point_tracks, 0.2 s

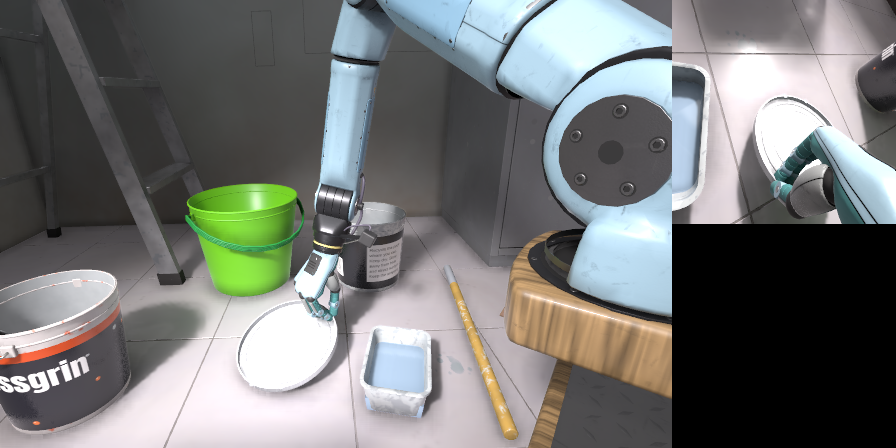R -13 186 773, 27 81 52, -72 53 -45, 0, tips 16 39 123, 17 51 124, 6 47 123, -10 42 56, -22 42 51. Camera 517, -2 -94 -34
0: (311.1, 269.3, 0.711)
1: (332.3, 309.6, 0.777)
2: (325.2, 315.7, 0.768)
3: (0.016, 0.039, 0.123)
4: (0.017, 0.051, 0.124)
5: (0.006, 0.047, 0.123)
6: (-0.010, 0.042, 0.056)
7: (-0.022, 0.042, 0.051)

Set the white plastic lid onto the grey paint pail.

0: (296.2, 260.0, 0.682)
1: (328.5, 292.8, 0.757)
2: (322.0, 300.3, 0.751)
3: (0.019, 0.071, 0.105)
4: (0.019, 0.036, 0.116)
5: (0.004, 0.035, 0.115)
6: (-0.010, 0.043, 0.055)
